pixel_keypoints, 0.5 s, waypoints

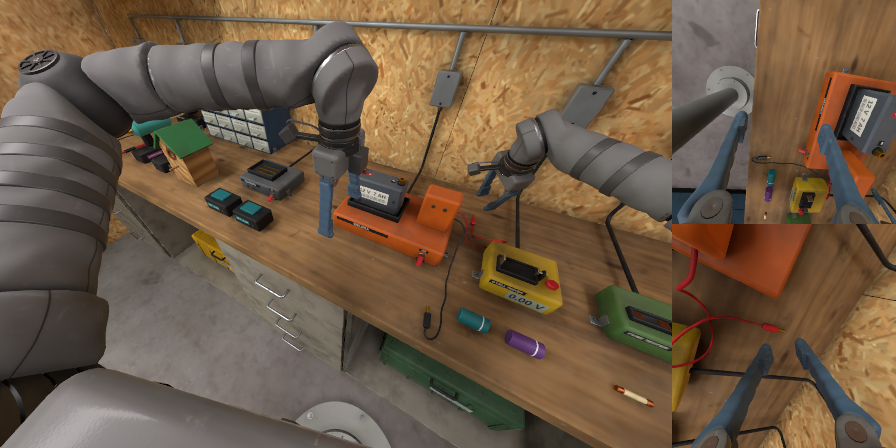R 458 -75 679, 17 42 89, -13 -89 44, 36. L 11 -29 475, 3 65 76, 50 -67 55, 110. Camera 530, 0 -71 -70

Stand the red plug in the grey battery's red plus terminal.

R663444520655477526636466518 L503405500
